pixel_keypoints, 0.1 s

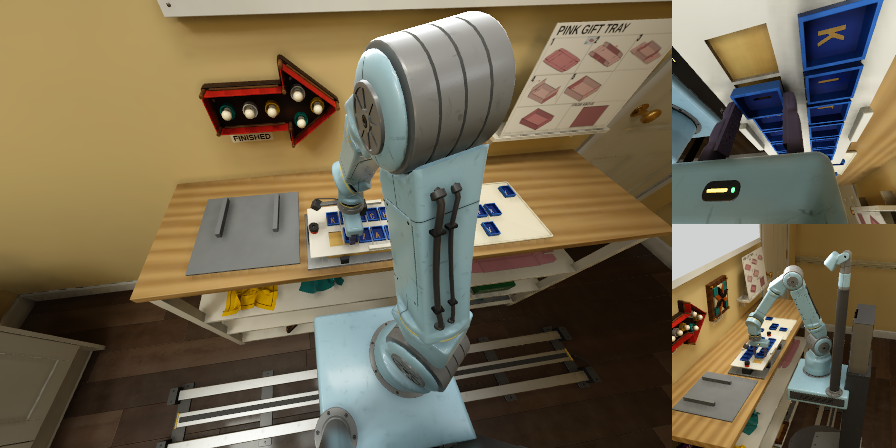R 38 4 666, 0 60 80, -14 -80 59, 49. Base. Camera 614, 0 -60 -80

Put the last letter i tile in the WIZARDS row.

R514460503514514507511489499 B500500500
